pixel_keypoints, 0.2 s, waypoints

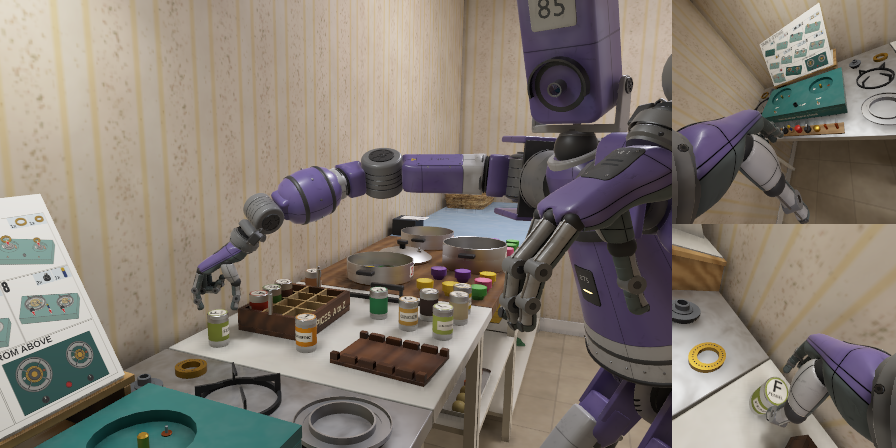R -256 172 1113, 1 99 17, -100 0 4, 38, tips 15 11 124, 15 83 125, 6 44 74, -10 40 66. L 206 69 442, 0 98 17, 99 -3 15, 96, tips 15 12 123, 21 -106 124, 4 -106 125, -13 -107 122. Base. Camera 1292, -1 -98 -17

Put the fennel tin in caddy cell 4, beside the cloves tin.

R378547503393628503370627503t500499500i500500500m500500500r500500500 L748410499 B500500500
